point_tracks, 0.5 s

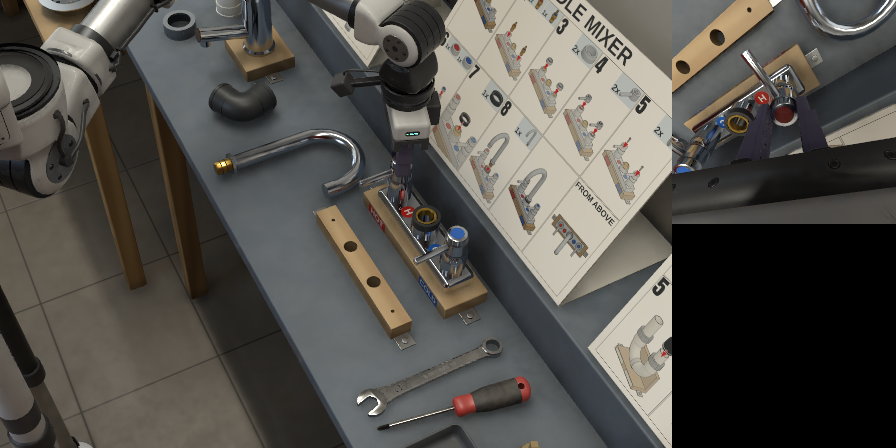R 91 -91 1353, -1 64 77, -11 -77 63, 26. Base. Camera 1108, 0 -64 -77
0: (405.3, 95.2, 1.260)
1: (402.3, 170.1, 1.338)
2: (397.2, 146.3, 1.367)
base: (0.000, 0.000, 0.000)

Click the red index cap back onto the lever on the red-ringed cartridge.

0: (405.4, 95.1, 1.260)
1: (403.0, 173.2, 1.334)
2: (396.6, 143.3, 1.371)
